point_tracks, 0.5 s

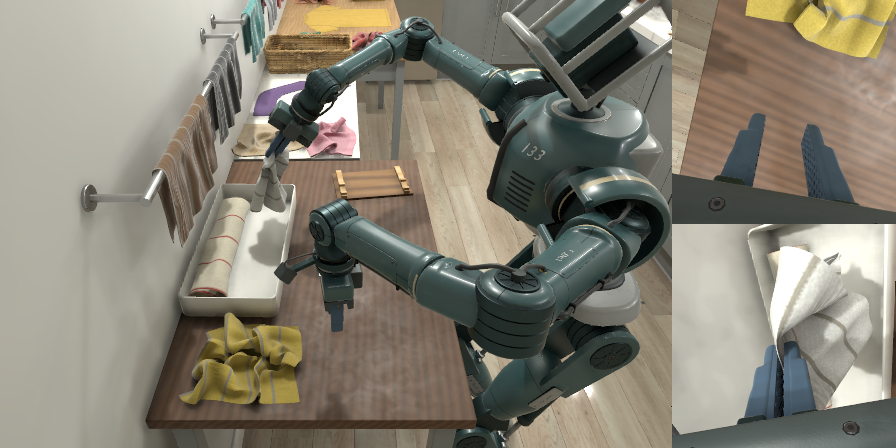R -154 -170 1216, -59 64 49, 80 47 36, 3. L -1 164 900, 1 80 60, -14 -59 79, 32. Base. Camera 819, -2 -80 -61
0: (298.8, 115.3, 1.158)
1: (266.8, 150.0, 1.212)
2: (274.9, 155.0, 1.220)
10: (333.5, 264.8, 0.828)
11: (332.4, 304.8, 0.920)
12: (336.4, 326.3, 0.879)
base: (0.000, 0.000, 0.000)

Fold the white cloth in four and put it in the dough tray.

0: (278.7, 128.4, 1.182)
1: (239.5, 153.9, 1.223)
2: (245.4, 159.4, 1.233)
10: (333.3, 264.9, 0.828)
11: (332.2, 304.9, 0.921)
12: (336.3, 326.4, 0.880)
